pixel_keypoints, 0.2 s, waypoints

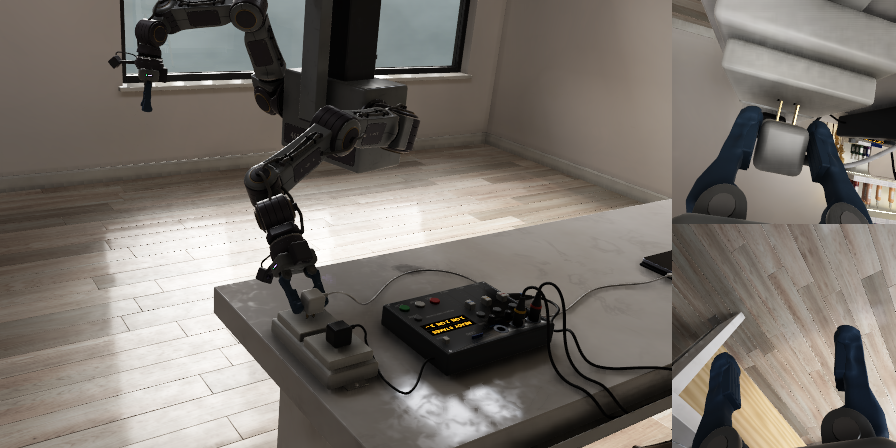R -480 -302 1790, -14 96 26, -28 -29 92, 72. L -46 135 1220, 36 86 -36, 84 -14 52, 32. Base. Camera 645, 7 -93 -37

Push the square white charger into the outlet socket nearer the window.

R314249500 L447527499475615492465618506 B500500500
